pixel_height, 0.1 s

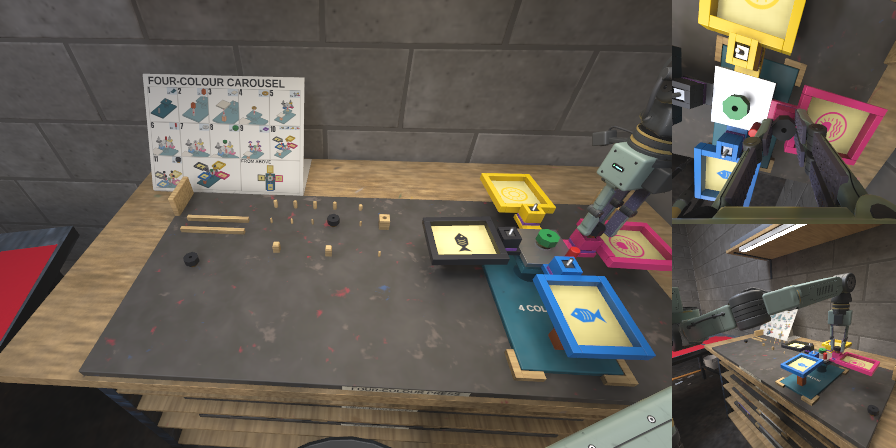R 456 386 417, 0 100 0, 97 0 24, 27. Base. Camera 554, 0 68 73, 100 0 0

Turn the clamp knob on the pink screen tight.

R596222168500559500473 B500500500
